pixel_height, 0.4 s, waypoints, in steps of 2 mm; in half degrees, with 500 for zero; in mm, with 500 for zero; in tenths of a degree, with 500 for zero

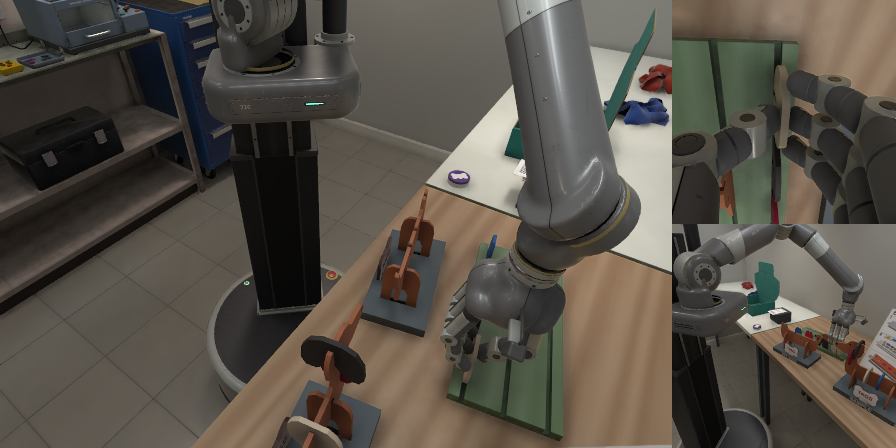R 210 522 325, -10 99 4, -91 -11 39, 0, tips 0 -13 176, 30 11 178, 0 10 178, -30 10 178. Base. Camera 1465, 0 66 75, 100 -1 0

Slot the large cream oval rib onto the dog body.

R486305511500489500499t500531482i500485492m500484492r500482491 B500500500
